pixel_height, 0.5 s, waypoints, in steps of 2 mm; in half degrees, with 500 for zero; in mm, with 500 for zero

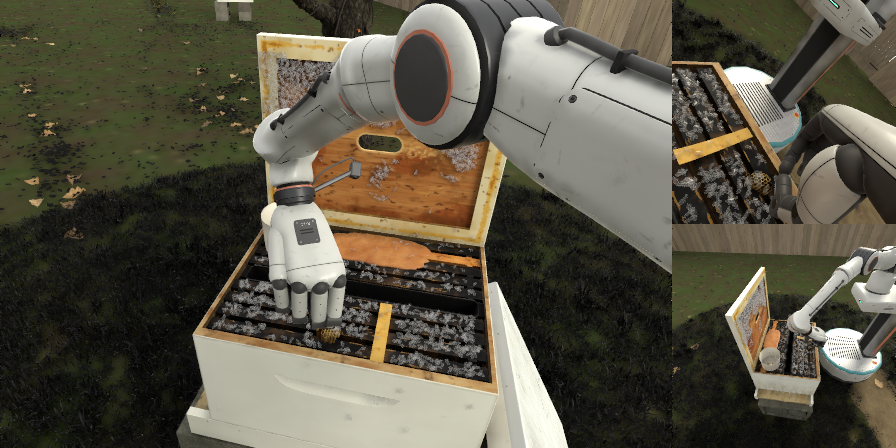R -13 532 530, 0 100 0, 29 0 -96, 0, tips 24 55 154, 26 77 157, 9 62 105, -14 57 94, -31 55 84. Camera 1220, 1 55 84, 100 -2 0

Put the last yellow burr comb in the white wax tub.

R323326329501512500522t500481500i497520499m500500500r500500500l500500500
